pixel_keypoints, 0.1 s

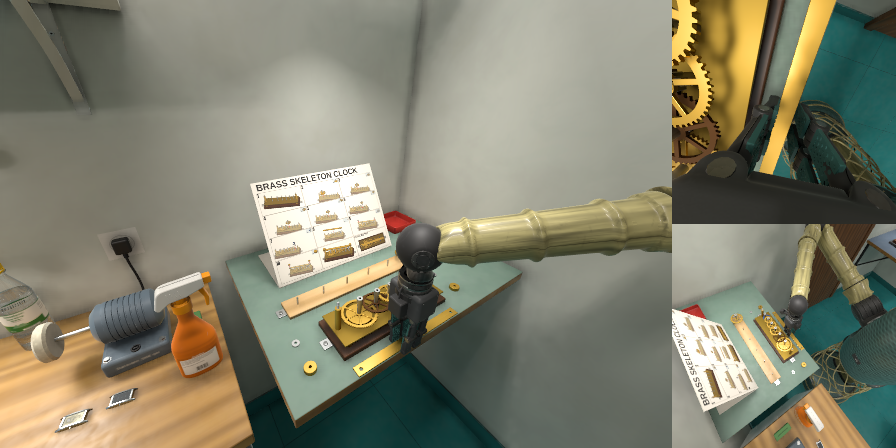R 151 246 573, 0 89 46, 53 39 -75, 22. Base. Camera 1350, 0 -89 -46

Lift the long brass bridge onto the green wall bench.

R575604501559653510578681490 B500500500
